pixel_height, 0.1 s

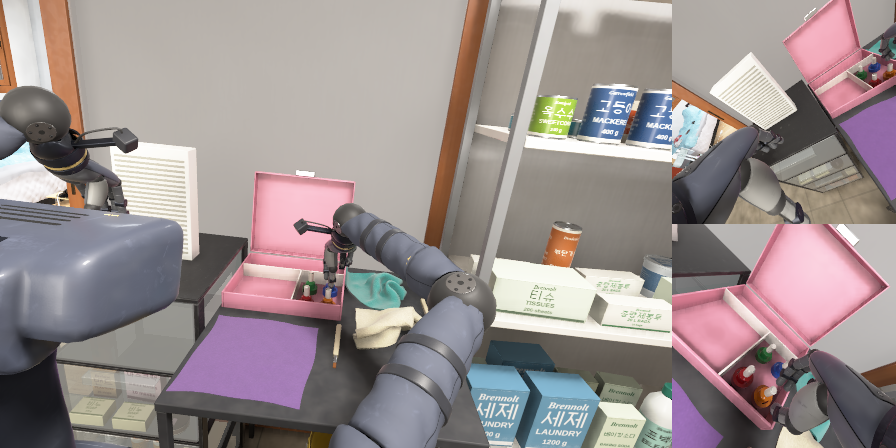R 27 442 841, 0 100 0, -11 0 99, 24, tips 15 27 124, 23 67 125, 6 66 125, -10 40 66, -21 39 59. L -379 258 610, 0 100 0, 7 0 -100, 96, tips 15 12 123, 21 -106 124, 4 -106 125, -13 -107 122, -28 -104 102. Base. Camera 545, 3 33 94, 100 -9 0

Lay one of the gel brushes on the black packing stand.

R331282100500482500501t500499500i500500500m500500500r500500499l500499500 L105227287
